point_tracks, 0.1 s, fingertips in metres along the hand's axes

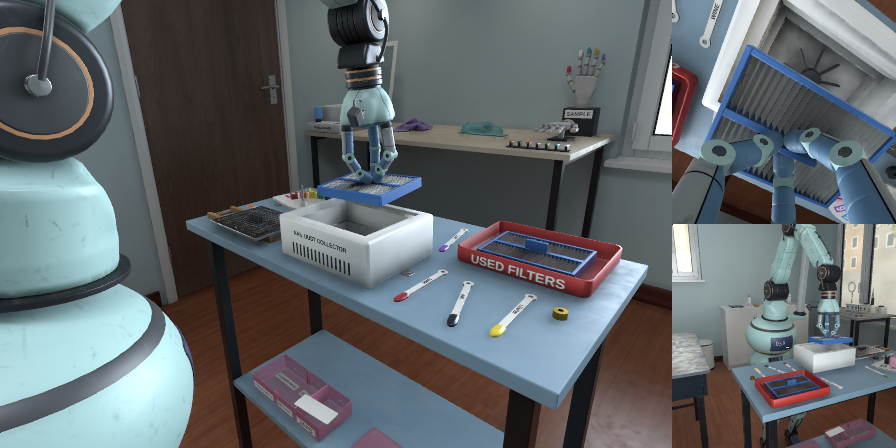R 66 -88 734, 12 93 36, -70 -17 69, 2, tips 0 -9 146, 8 4 146, -8 4 146. Base. Camera 311, -4 -94 -33
0: (365.3, 104.8, 0.691)
1: (376.6, 174.5, 0.727)
2: (367.2, 173.4, 0.742)
3 thumb: (0.000, -0.009, 0.146)
4 index: (0.008, 0.004, 0.146)
5 middle: (-0.008, 0.004, 0.146)
base: (0.000, 0.000, 0.000)

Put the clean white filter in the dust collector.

0: (353.7, 112.2, 0.670)
1: (369.5, 184.0, 0.700)
2: (353.9, 181.8, 0.726)
3 thumb: (0.000, 0.010, 0.134)
4 index: (-0.017, -0.009, 0.127)
5 middle: (0.017, -0.009, 0.127)
